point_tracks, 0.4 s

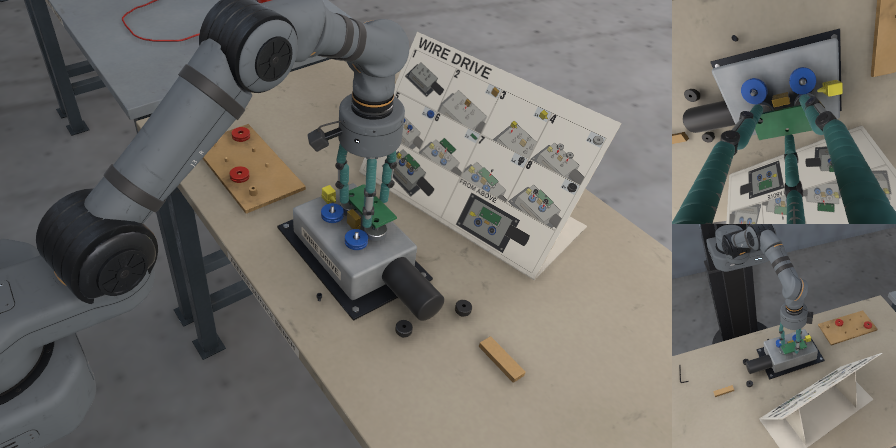R 51 -36 1128, -2 71 70, -89 -33 31, 65. Base. Camera 877, 2 -71 -70
0: (368.2, 147.2, 1.044)
1: (386.6, 210.3, 1.115)
2: (342.3, 194.4, 1.141)
base: (0.000, 0.000, 0.000)

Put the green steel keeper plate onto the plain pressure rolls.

0: (368.1, 148.0, 1.045)
1: (383.9, 210.0, 1.118)
2: (344.9, 196.0, 1.141)
